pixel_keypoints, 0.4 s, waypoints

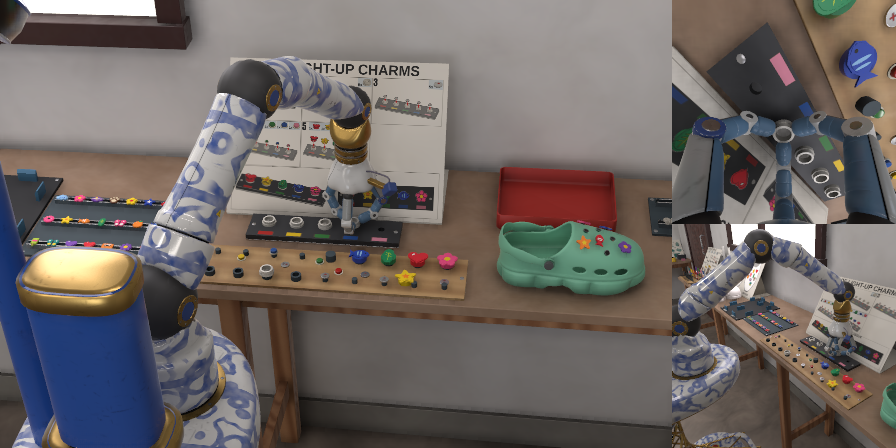R 32 0 2107, 3 82 57, -94 21 -25, 21, tips 0 -19 132, 16 9 132, -16 9 132. Base. Camera 1236, -4 -81 -58

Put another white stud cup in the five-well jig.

R514423502525500502506506502t500502499i499499499m501499499
